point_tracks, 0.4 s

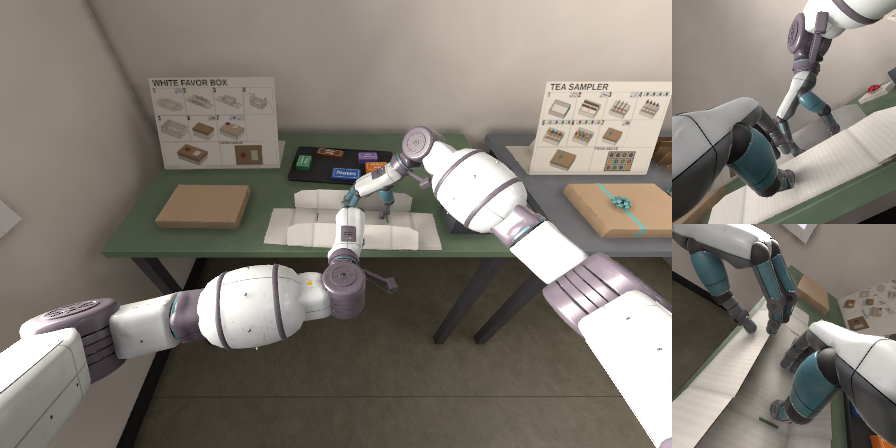R 97 -30 828, -1 68 73, -100 -4 3, 58, tips 20 19 153, 29 97 155, 6 97 154. L 40 4 747, 1 -3 100, -1 100 3, 26, tips 20 -29 152, 29 -74 153, 6 -76 153. Base. Head 0 47. Camera 1385, 0 -69 -73
0: (371.6, 181.3, 0.740)
1: (380.5, 213.6, 0.827)
2: (354.5, 212.4, 0.829)
3: (0.020, 0.019, 0.153)
4: (0.029, 0.097, 0.155)
5: (0.006, 0.097, 0.154)
10: (352.3, 226.4, 0.627)
11: (349.8, 232.9, 0.748)
12: (350.0, 216.0, 0.746)
13: (0.020, -0.029, 0.152)
14: (0.029, -0.074, 0.153)
15: (0.006, -0.076, 0.153)
base: (0.000, 0.000, 0.000)
head: (0.000, 0.819)

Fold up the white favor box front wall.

0: (371.0, 185.1, 0.749)
1: (380.4, 216.7, 0.835)
2: (354.3, 215.8, 0.838)
3: (0.022, 0.019, 0.153)
4: (0.031, 0.099, 0.155)
10: (352.0, 226.9, 0.635)
11: (349.6, 229.4, 0.756)
12: (349.7, 219.0, 0.754)
13: (0.022, -0.041, 0.151)
14: (0.029, -0.068, 0.153)
15: (0.006, -0.072, 0.153)
